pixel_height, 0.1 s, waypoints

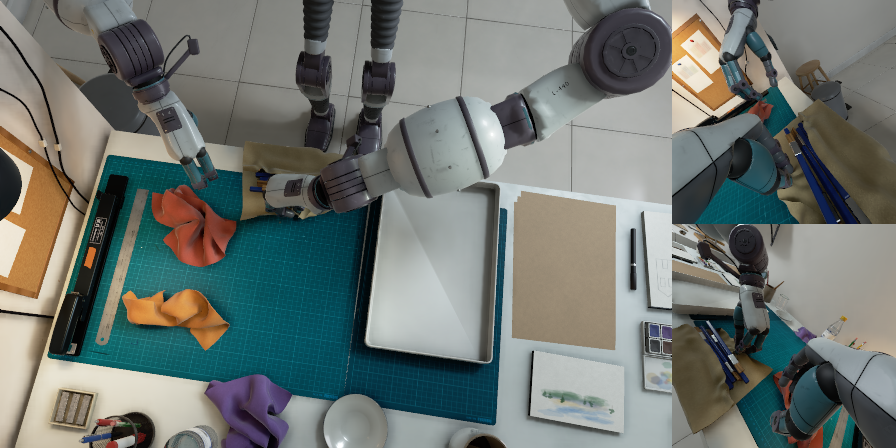R -262 935 413, 8 99 -8, 36 -11 -93, 41, tips 21 27 153, 30 88 154, 6 88 154. L -83 1011 346, 0 100 0, 99 0 -13, 0, tips 21 -50 154, 30 -66 156, 6 -64 154. Base. Camera 1038, 1 96 29, 100 -1 0

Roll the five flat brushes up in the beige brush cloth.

R202161104500501500499t500500500i500500500m500500500 L292210031500500500500t501484494i500512496m500504498 B500500500
